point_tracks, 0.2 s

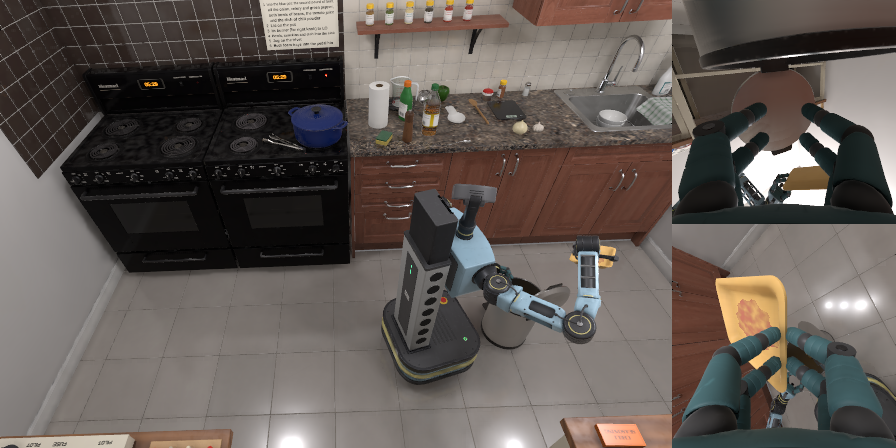R 1019 159 1507, 54 39 75, -34 91 -23, 2, tips 19 -10 130, 19 8 130, -19 8 130, -19 -10 131. L 893 300 1963, 60 60 -52, 79 -51 33, 34, tips 19 25 131, 19 -25 131, -19 -25 131, -19 26 130. Base. Camera 2035, -4 -71 -70
0: (587.8, 252.9, 1.418)
1: (589.3, 260.1, 1.510)
2: (588.3, 265.3, 1.505)
3: (0.019, -0.010, 0.130)
4: (0.019, 0.008, 0.130)
5: (-0.019, 0.008, 0.130)
6: (-0.019, -0.010, 0.131)
10: (487.1, 265.2, 2.026)
11: (509.1, 277.5, 1.972)
12: (502.5, 283.3, 1.954)
13: (0.019, 0.025, 0.131)
14: (0.019, -0.025, 0.131)
15: (-0.019, -0.025, 0.131)
16: (-0.019, 0.026, 0.130)
base: (0.000, 0.000, 0.000)

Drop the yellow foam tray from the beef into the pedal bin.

0: (579.5, 252.0, 1.457)
1: (580.1, 260.3, 1.551)
2: (580.7, 264.9, 1.543)
3: (0.019, 0.008, 0.121)
4: (0.019, -0.017, 0.115)
5: (-0.019, -0.018, 0.114)
6: (-0.019, 0.022, 0.109)
10: (484.1, 257.0, 2.025)
11: (504.5, 270.7, 1.969)
12: (498.8, 275.2, 1.960)
13: (0.019, 0.019, 0.130)
14: (0.019, -0.014, 0.128)
15: (-0.019, -0.015, 0.129)
16: (-0.019, 0.016, 0.128)
